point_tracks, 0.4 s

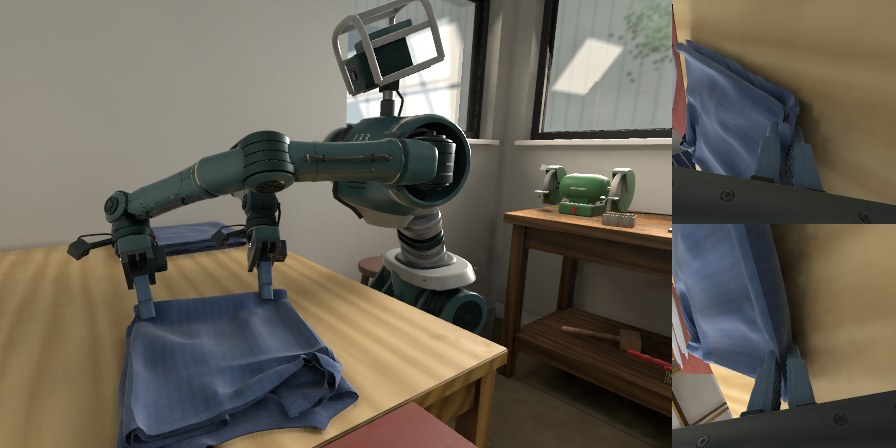R -131 135 723, 15 86 -49, -32 52 79, 8. L -309 149 636, 37 84 -40, -33 52 79, 8. Base. Camera 1101, 1 -98 -19
0: (261.4, 238.7, 0.782)
1: (266.4, 292.2, 0.712)
2: (263.8, 297.7, 0.734)
10: (134.9, 250.1, 0.684)
11: (147.4, 316.2, 0.648)
12: (146.4, 310.4, 0.625)
base: (0.000, 0.000, 0.000)

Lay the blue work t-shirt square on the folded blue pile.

0: (259.8, 223.6, 0.784)
1: (265.0, 277.0, 0.718)
2: (262.2, 282.2, 0.741)
10: (134.0, 233.2, 0.685)
11: (147.2, 298.8, 0.654)
12: (146.5, 293.5, 0.632)
